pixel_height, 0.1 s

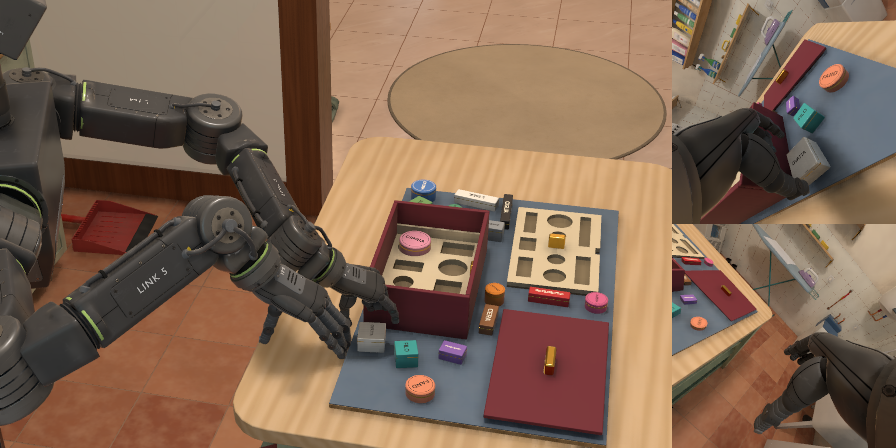R -55 888 1104, 0 100 0, 99 0 -11, 81, tips 13 -10 103, 18 89 104, 3 90 105, -11 90 102, -24 88 86. L 39 1120 1441, 15 97 20, -99 14 8, 44, tips 13 -1 104, 13 -78 105, 5 -36 62, -8 -34 55, -18 -32 50. Base. Camera 1180, -1 54 84, 100 2 0

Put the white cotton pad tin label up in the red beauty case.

R303338293t500500500 L370329041500501500499t500500500i500500500m500500500r500500500l500500499
